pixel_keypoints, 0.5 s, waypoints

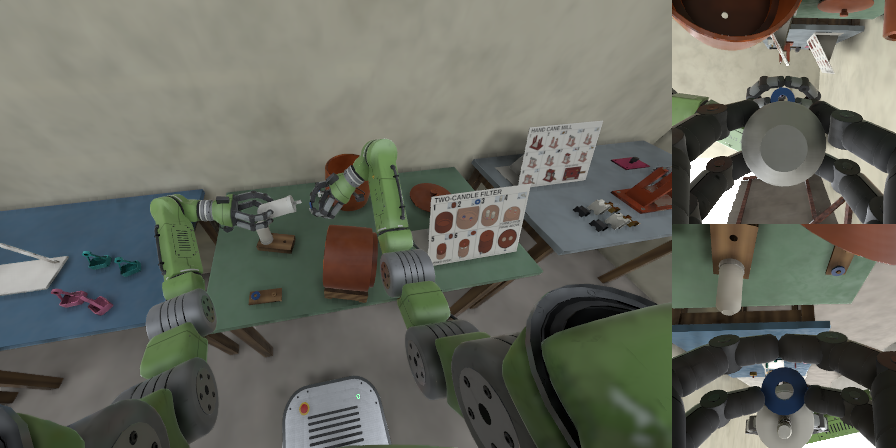R -65 -45 705, -71 54 45, 18 75 -63, 0, tips 18 -9 130, 18 4 130, -18 20 130, -18 -21 130. L -202 -41 672, 96 -2 26, -18 -76 63, 29, tips 19 22 145, 18 -23 145, -18 -24 146, -18 23 145. Base. Head -10 50. Camera 800, 0 -64 -77

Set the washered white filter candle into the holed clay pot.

R505438488476471488477478488t500502499i500498499m500497499r500503499 L389478500432473493432484507t500469484i503544474m503547468r503454471 B499500500 E501500
